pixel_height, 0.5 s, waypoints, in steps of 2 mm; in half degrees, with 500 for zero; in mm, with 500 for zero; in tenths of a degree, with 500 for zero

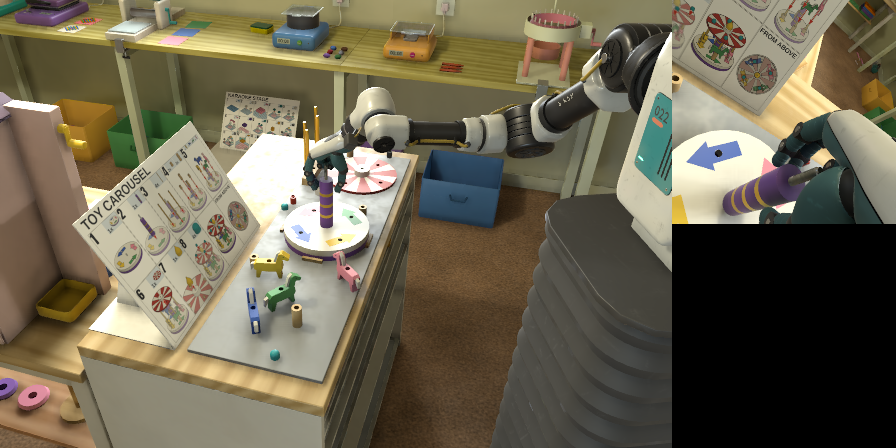R -20 705 1140, 0 100 1, -94 0 35, 37, tips 14 21 124, 24 73 125, 6 73 126, -10 41 66, -22 39 60. Base. Camera 1652, 0 58 81, 100 0 0

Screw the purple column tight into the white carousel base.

R325183475499459501499t500500500i500500500m500500500r500500500l500500500 B500500500
